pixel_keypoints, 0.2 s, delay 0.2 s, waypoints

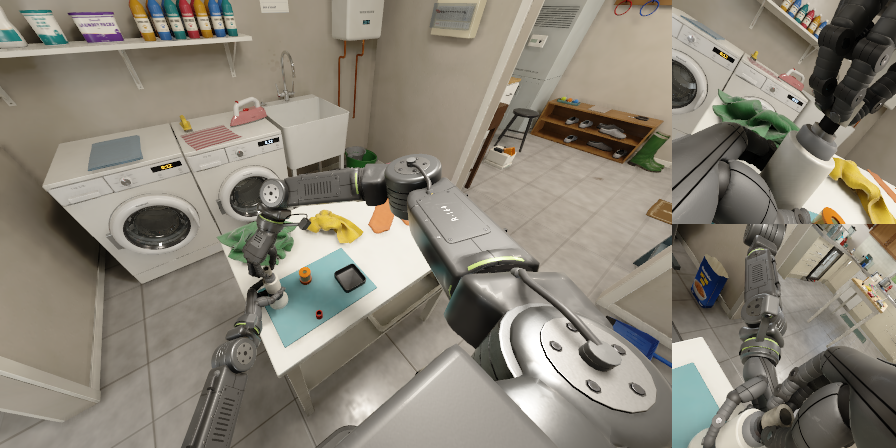R -175 119 600, 0 73 69, -58 56 -59, 12, tips 13 26 104, 20 49 105, 6 51 105, -8 34 51, -18 34 45. L -165 174 666, 68 -30 67, 71 49 -50, 23, tips 13 -20 104, 20 -54 105, 5 -58 105, -9 -36 47, -18 -35 43. Base. Head -33 43. Camera 663, 0 -73 -69

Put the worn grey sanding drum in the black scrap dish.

R419518494433563490427570501t502519493i498490496m499491496r500501497l500501497 L400626502443595506438586495t499470488i498516494m499515494r500501501l500500500 B500500500 E501500
